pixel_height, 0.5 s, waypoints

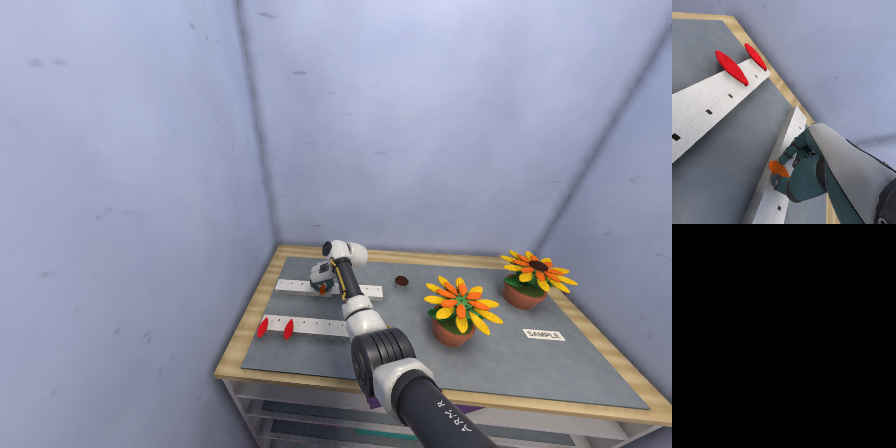R -48 632 570, 3 97 25, -100 0 10, 7, tips 15 31 125, 15 63 126, 6 44 74, -10 40 66, -21 39 60. Base. Head -10 31. Camera 678, 0 53 85, 100 0 0

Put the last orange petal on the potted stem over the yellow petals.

R321287050500500500493t501507498i501494498m500500495r500500495l500500497 B500500500 E500500
